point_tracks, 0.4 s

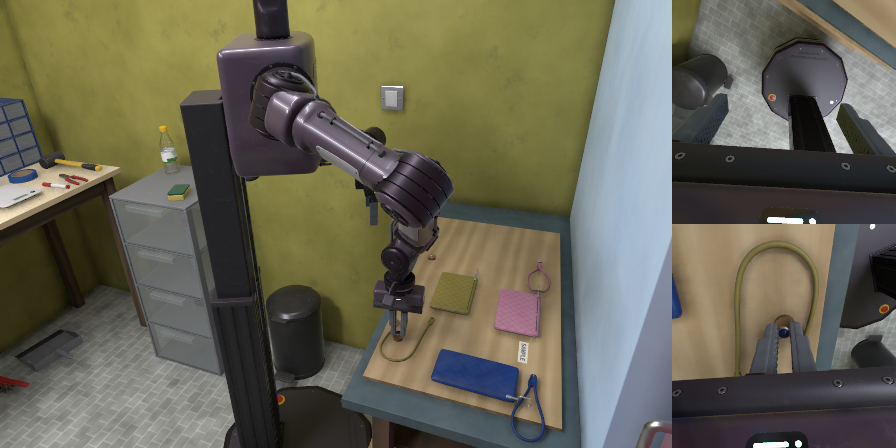R 148 251 1124, 4 88 46, -96 -9 27, 12. L 102 -36 1362, 4 88 47, 4 47 -88, 110. Base. Camera 1650, -4 -88 -47
0: (398.3, 287.0, 1.069)
1: (404.0, 329.6, 1.120)
2: (390.7, 327.6, 1.128)
10: (370.1, 171.4, 1.306)
11: (373.0, 220.8, 1.305)
12: (368.1, 200.8, 1.420)
base: (0.000, 0.000, 0.000)

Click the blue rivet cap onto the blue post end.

0: (420.2, 278.7, 1.028)
1: (422.6, 322.9, 1.081)
2: (413.9, 321.5, 1.087)
10: (370.0, 171.3, 1.306)
11: (372.9, 220.7, 1.305)
12: (368.0, 200.7, 1.420)
